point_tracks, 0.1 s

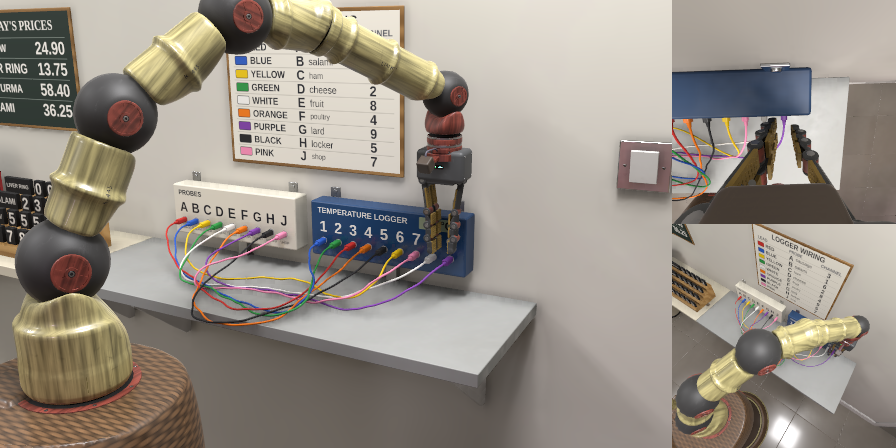R 202 34 1392, 3 96 29, 87 12 -48, 22. Base. Camera 549, -3 -96 -28
0: (443.0, 179.0, 1.356)
1: (431.7, 239.3, 1.402)
2: (452.5, 242.2, 1.382)
base: (0.000, 0.000, 0.000)

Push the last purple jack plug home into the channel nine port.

0: (435.2, 158.8, 1.311)
1: (414.2, 220.5, 1.365)
2: (455.0, 225.9, 1.327)
